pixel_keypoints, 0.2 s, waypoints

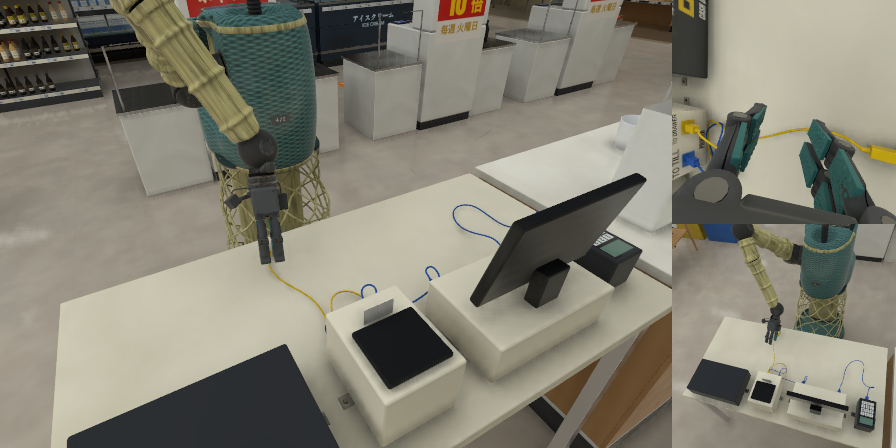R -146 64 881, 10 99 14, -22 -11 97, 53. Base. Camera 1444, -3 -81 -58

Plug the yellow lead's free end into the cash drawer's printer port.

R435458507431543517438528523 B500500500
